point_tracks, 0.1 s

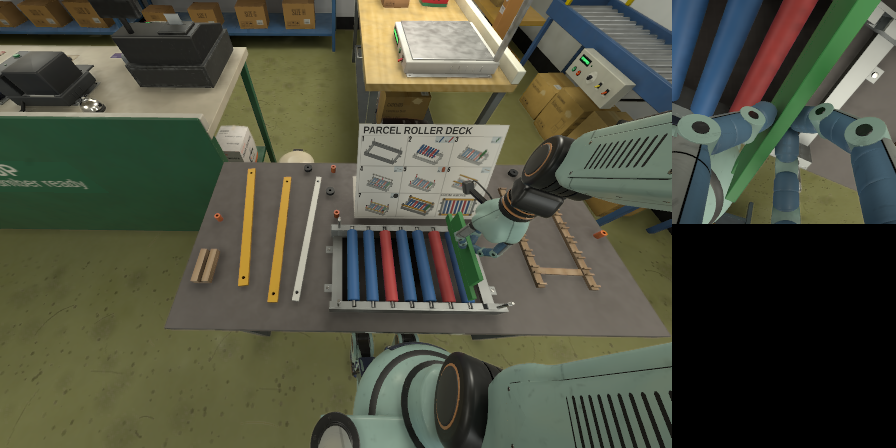R 318 48 530, -1 50 87, 100 2 0, 9, tips 0 -14 147, 9 7 145, -8 7 145. Base. Head 1 60. Camera 645, 0 -50 -87
0: (503.0, 216.6, 0.426)
1: (463.3, 243.0, 0.530)
2: (475.5, 243.3, 0.530)
3: (0.000, -0.014, 0.147)
4: (0.009, 0.007, 0.145)
5: (-0.008, 0.007, 0.145)
base: (0.000, 0.000, 0.000)
head: (0.018, 1.050)

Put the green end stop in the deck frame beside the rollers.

0: (521.8, 223.9, 0.436)
1: (481.8, 248.5, 0.540)
2: (490.1, 248.6, 0.540)
3: (0.000, -0.007, 0.144)
4: (0.006, 0.003, 0.143)
5: (-0.005, 0.003, 0.143)
head: (0.015, 1.049)
